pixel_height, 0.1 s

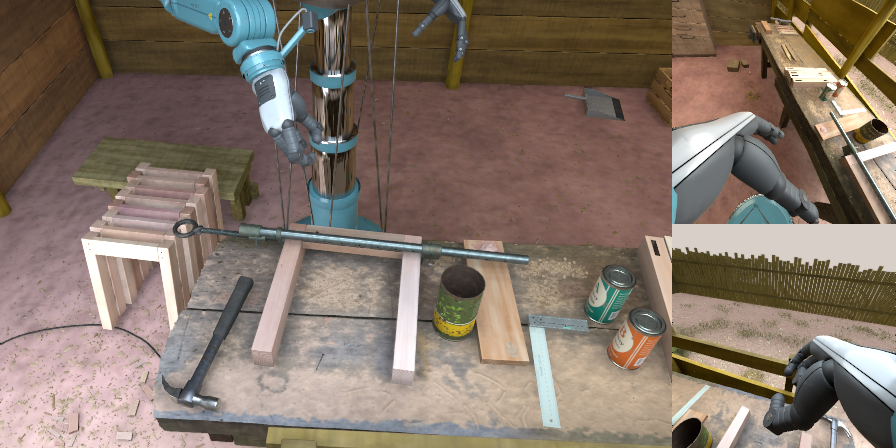R -29 480 655, 57 82 -9, -17 1 -98, 19, tips 17 22 107, 17 68 108, 6 44 74. L 240 568 1216, -41 67 -63, -89 -43 12, 96, tips 15 12 123, 21 -106 124, 4 -106 125. Camera 931, 0 69 72, 100 0 0

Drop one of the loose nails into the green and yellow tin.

R316158458500500504491t501507499i501496500m499499500 L437043363
